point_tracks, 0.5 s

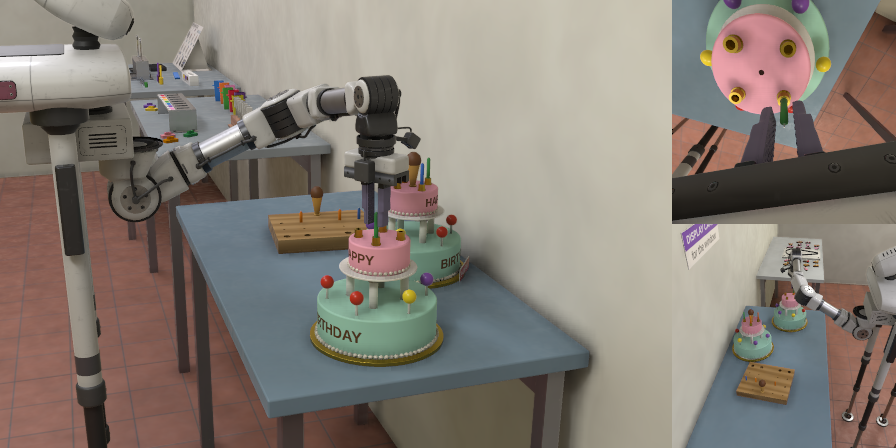R 73 -10 1530, 1 95 30, 78 18 -60, 20. Base. Camera 709, 0 -95 -30
0: (375.2, 152.5, 1.493)
1: (366.3, 215.3, 1.542)
2: (384.0, 219.2, 1.518)
base: (0.000, 0.000, 0.000)

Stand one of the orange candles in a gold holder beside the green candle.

0: (374.6, 120.8, 1.497)
1: (365.1, 184.2, 1.546)
2: (382.7, 187.9, 1.522)
